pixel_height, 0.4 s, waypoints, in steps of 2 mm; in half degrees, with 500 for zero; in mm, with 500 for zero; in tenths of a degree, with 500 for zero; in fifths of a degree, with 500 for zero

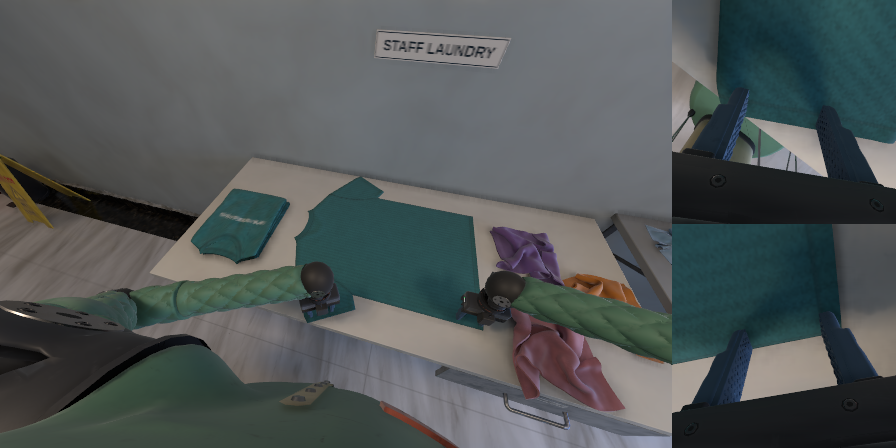R 414 763 265, 0 100 0, 96 0 -28, 56. L -50 762 292, 0 100 0, 97 0 26, 56. Base. Head 16 49. Camera 1588, 0 76 65, 100 0 0

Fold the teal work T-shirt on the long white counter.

R468319407 L320311407 B500500500
